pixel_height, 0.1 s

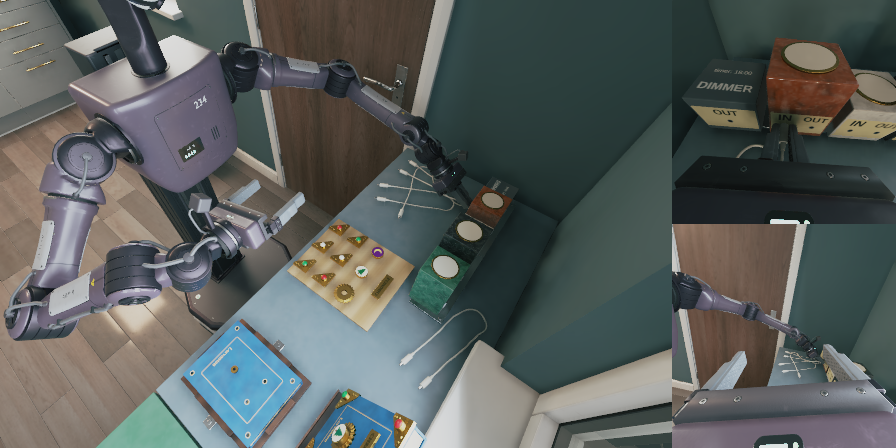R -116 473 428, 55 7 83, 81 -26 -52, 110. L 420 788 674, 64 57 -51, -63 0 -78, 12. Base. Camera 835, 0 80 60, 100 0 0

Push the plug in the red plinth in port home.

R275193361500500500500 L467202048498500498488 B500500499
